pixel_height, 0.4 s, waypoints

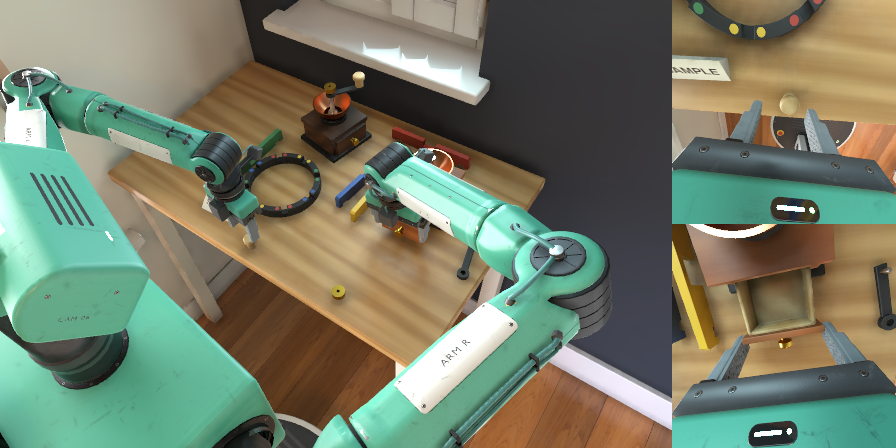R 56 856 653, 10 98 16, 84 0 -55, 93. L -272 850 665, 0 100 1, 74 0 -67, 55. Base. Camera 908, -7 79 61, 100 9 0

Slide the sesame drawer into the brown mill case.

R411208052501501500490 L243227058499501500500 B501500500
